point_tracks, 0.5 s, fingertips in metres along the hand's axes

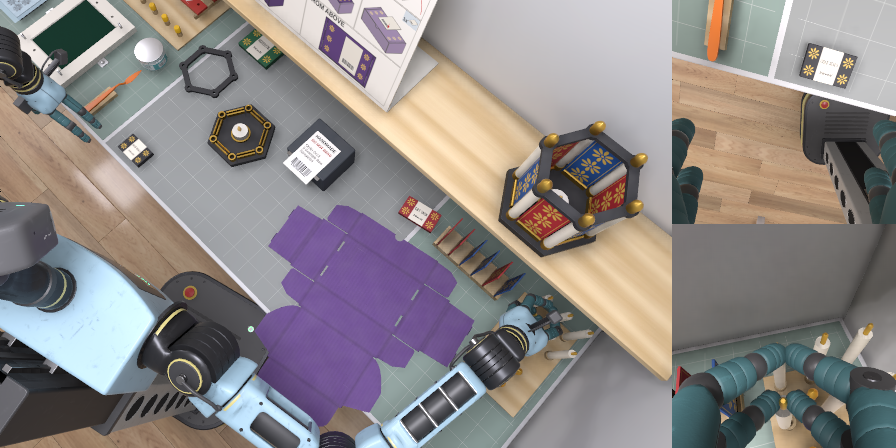R 396 169 971, 66 -24 71, 54 81 -23, 0, tips 19 -5 130, 19 7 130, -19 8 131, -19 -10 132. L -572 -227 1069, 0 28 96, 87 48 -14, 112, tips 19 66 131, 19 -66 131, -19 -66 131, -19 66 131. Base. Camera 1154, 0 -28 -96
0: (515.4, 335.9, 0.886)
1: (537.5, 306.7, 0.974)
2: (544.2, 315.6, 0.969)
3 thumb: (0.019, -0.005, 0.130)
4 index: (0.019, 0.007, 0.130)
5 middle: (-0.019, 0.008, 0.131)
6 ring: (-0.019, -0.010, 0.132)
10: (31.9, 84.7, 0.954)
11: (89.4, 129.6, 1.060)
12: (39.9, 101.7, 1.078)
13 thumb: (0.019, 0.066, 0.131)
14 index: (0.019, -0.066, 0.131)
15 middle: (-0.019, -0.066, 0.131)
16 ring: (-0.019, 0.066, 0.131)
base: (0.000, 0.000, 0.000)

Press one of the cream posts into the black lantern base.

0: (461.9, 312.0, 0.869)
1: (484.2, 279.3, 0.959)
2: (491.9, 287.3, 0.955)
3 thumb: (0.019, -0.003, 0.129)
4 index: (0.019, 0.004, 0.129)
5 middle: (-0.019, 0.002, 0.129)
6 ring: (-0.019, -0.003, 0.128)
10: (31.7, 84.8, 0.954)
11: (89.2, 129.6, 1.060)
12: (39.8, 101.7, 1.078)
